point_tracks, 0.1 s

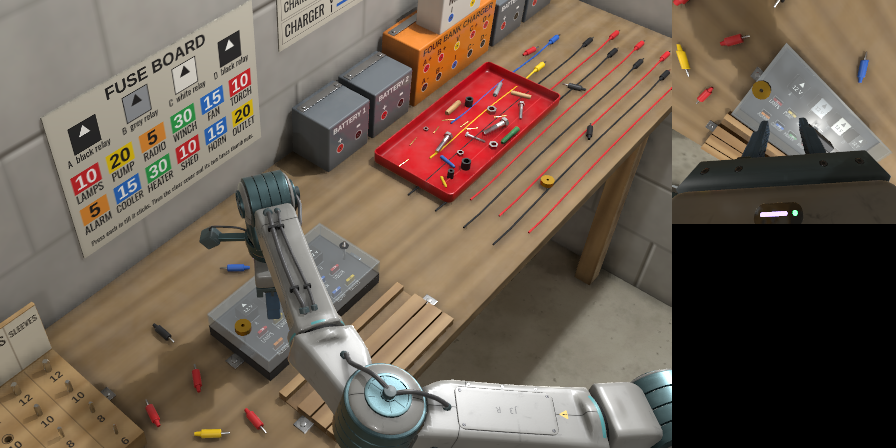R -101 120 1340, -1 70 72, -10 -71 69, 42. Base. Camera 1150, 1 -69 -72
0: (268.5, 247.2, 1.255)
1: (272.9, 313.6, 1.319)
2: (270.9, 283.3, 1.362)
base: (0.000, 0.000, 0.000)

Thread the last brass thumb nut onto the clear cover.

0: (301.0, 231.4, 1.278)
1: (308.0, 296.7, 1.343)
2: (296.9, 268.7, 1.384)
